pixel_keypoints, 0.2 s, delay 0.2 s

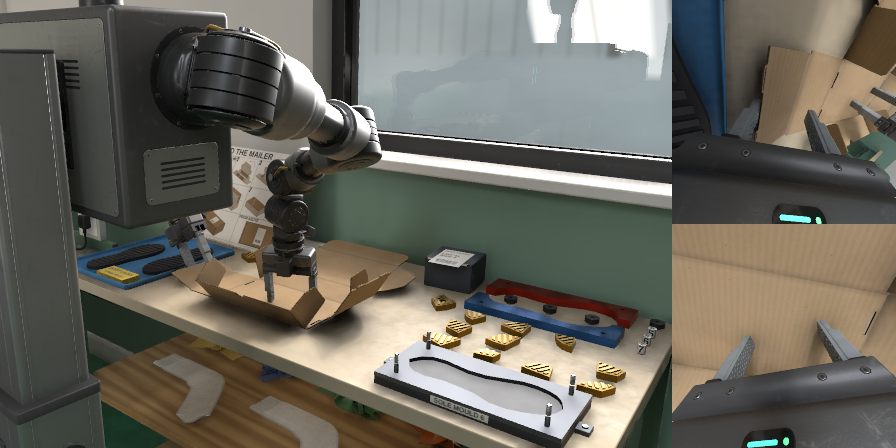R -100 168 1404, 3 92 39, 97 7 -24, 89. L -340 101 1569, 42 90 -9, 67 -38 -63, 61. Base. Camera 1346, 1 -97 -26

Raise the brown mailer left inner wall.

R452543502431611502479618501 L355477482382535484366549481 B500500500
